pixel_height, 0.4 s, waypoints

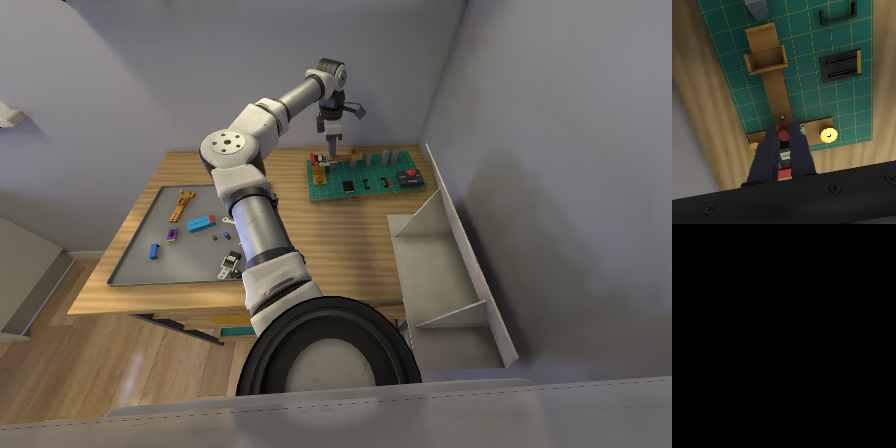R -13 466 636, -1 100 0, 14 0 -99, 12. Base. Head -3 54. Camera 572, 0 81 58, 100 0 0

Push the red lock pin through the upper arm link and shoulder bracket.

R331153094499500500488 B500500500
